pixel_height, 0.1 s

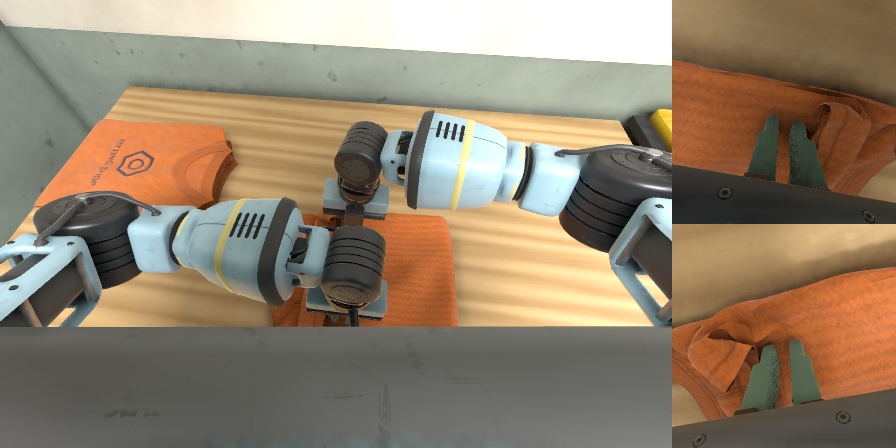R 31 538 336, -4 100 1, 99 4 -10, 12. L 10 538 159, -6 100 1, -99 -6 11, 12. Base. Head 0 57. Camera 570, 0 84 54, 100 0 0

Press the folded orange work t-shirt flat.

R350228027 L341314028500500500500 B500500500
